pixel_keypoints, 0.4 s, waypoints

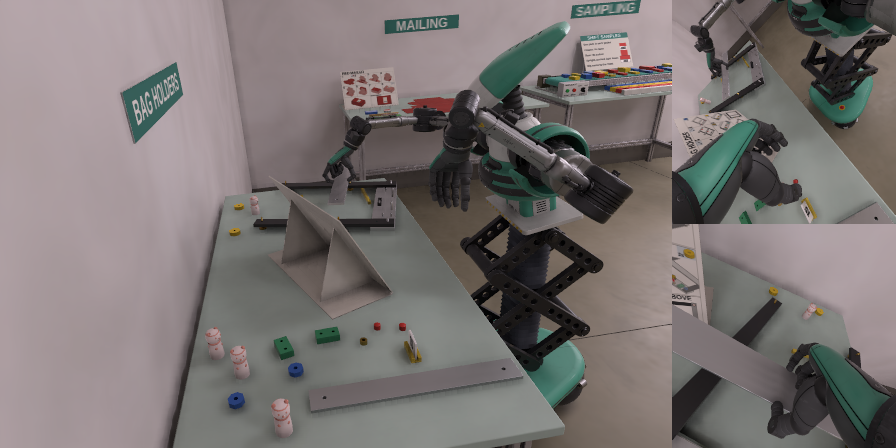R 19 -152 1705, 17 95 24, -98 13 17, 31, tips 17 16 110, 17 78 110, 6 45 63, -10 43 56, -22 42 51. L 272 -47 1019, 9 98 15, 8 15 -99, 59, tips 15 -10 125, 21 -84 126, 4 -84 126, -12 -84 122, -28 -86 109. Base. Camera 717, -7 -90 -43

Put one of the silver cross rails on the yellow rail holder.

R493391542503436542493438541t501524492i503478490m500500500r500500500l501499501 L619386499628470496615465503t500500500i500500500m500500500r500500500 B500500500
